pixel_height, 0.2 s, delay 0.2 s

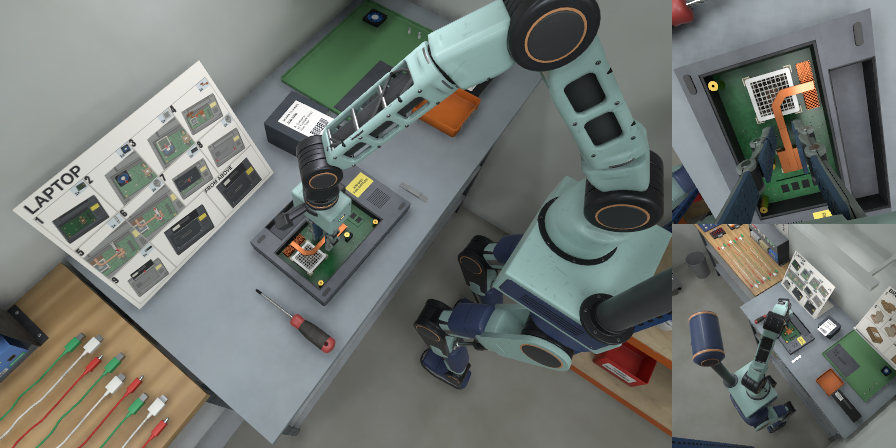R -23 845 391, 0 100 1, -76 0 65, 25. Base. Camera 884, 0 89 45, 100 0 0

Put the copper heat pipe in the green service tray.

R323236038500500500476 B500500500
